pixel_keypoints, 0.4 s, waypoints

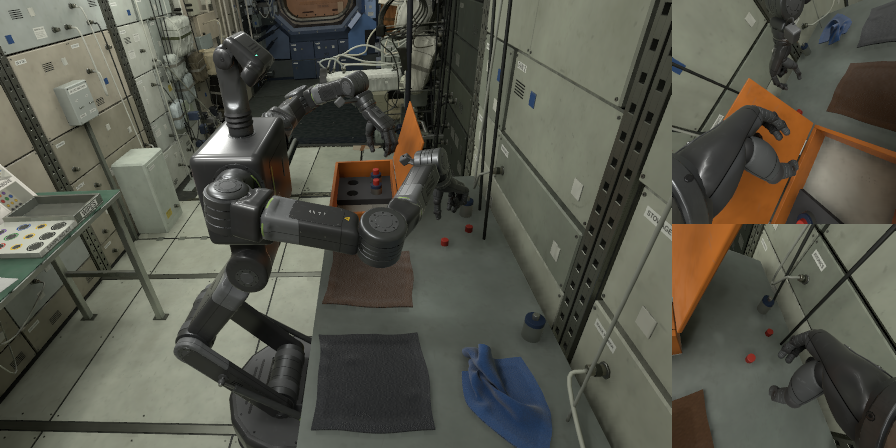R 322 -38 1164, 7 84 54, 76 -39 51, 46, tips 15 16 124, 24 77 126, 6 77 125, -10 40 66, -21 39 60. L 143 -240 1287, 7 83 55, -77 -31 56, 41, tips 15 -19 124, 24 -75 125, 6 -75 125, -10 -40 66, -22 -39 59. Base. Camera 797, -7 -83 -55

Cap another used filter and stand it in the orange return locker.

R613448576603505571616489575t500499500i500500500m500500500r500500499l501500500 L542335500534386502551392498t500501500i500500500r500500500l501500500 B500500500
